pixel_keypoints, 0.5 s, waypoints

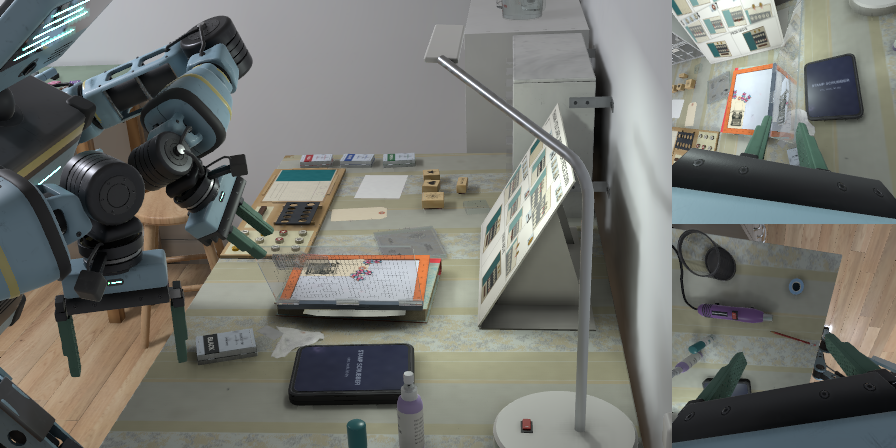R -239 153 1088, 5 92 38, -98 12 -15, 110. L -117 25 1465, 65 55 52, -21 79 -58, 34. Base. Camera 808, -7 -92 -40

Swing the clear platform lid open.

R279555500351685501234709500 L360576486416653487432610472 B500500500
